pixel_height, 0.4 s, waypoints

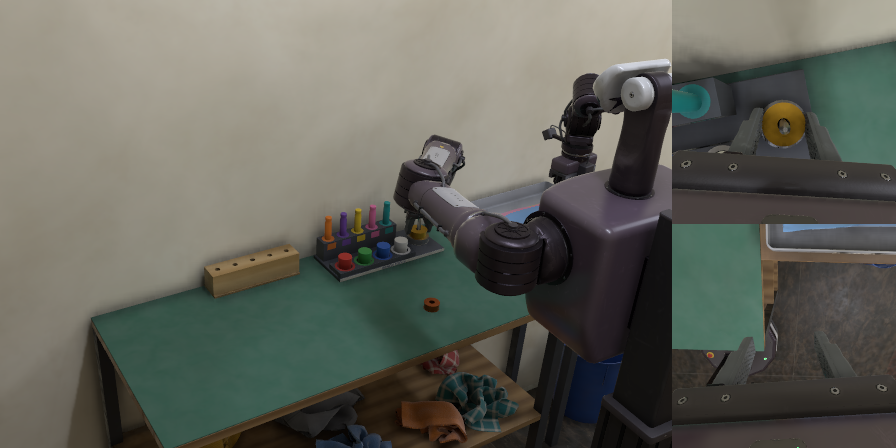R 573 857 1678, 0 100 -1, 79 1 61, 64. L 245 992 1776, -11 90 41, 97 0 26, 44. Base. Camera 1038, 2 49 87, 100 -4 0

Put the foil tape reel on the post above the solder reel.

R565202181500500500500 L417227047500500499515 B500500500
